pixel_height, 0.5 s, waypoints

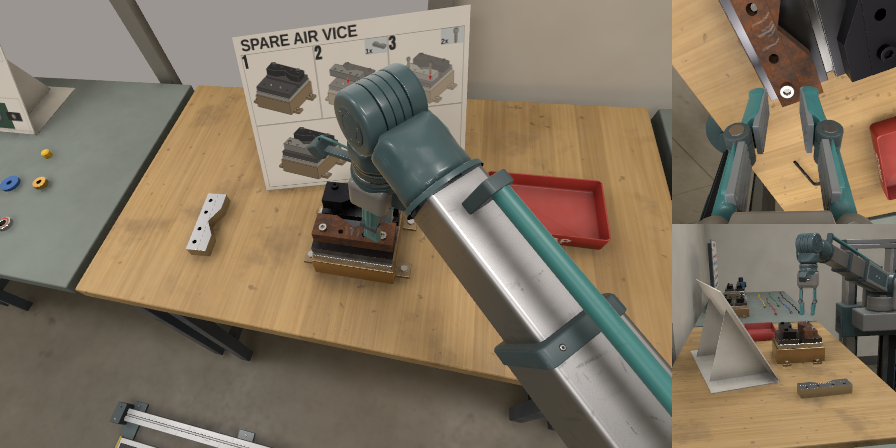R 4 488 300, -3 100 4, 54 -2 84, 24. Base. Camera 638, -11 84 52, 99 12 0

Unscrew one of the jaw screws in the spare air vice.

R381231122495501497476 B499500500
